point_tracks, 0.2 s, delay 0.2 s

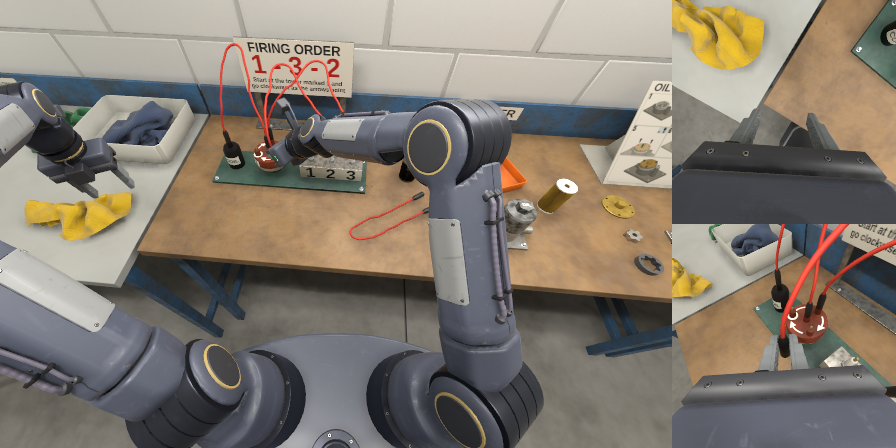R -167 -194 754, -62 -7 79, 62 -65 43, 14. L -513 -84 643, -6 43 90, 92 -32 21, 66. Base. Head 0 56. Camera 699, 0 -55 -83
0: (295.4, 143.6, 0.660)
1: (268.0, 154.1, 0.747)
2: (277.3, 147.2, 0.762)
10: (68.5, 151.4, 0.535)
11: (130.5, 180.7, 0.652)
12: (89.3, 191.8, 0.634)
base: (0.000, 0.000, 0.000)
head: (0.001, 0.984)

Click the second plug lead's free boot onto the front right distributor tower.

0: (283.1, 150.5, 0.671)
1: (267.7, 145.8, 0.768)
2: (274.5, 143.4, 0.774)
10: (68.6, 151.4, 0.535)
11: (130.6, 180.7, 0.653)
12: (89.4, 191.8, 0.634)
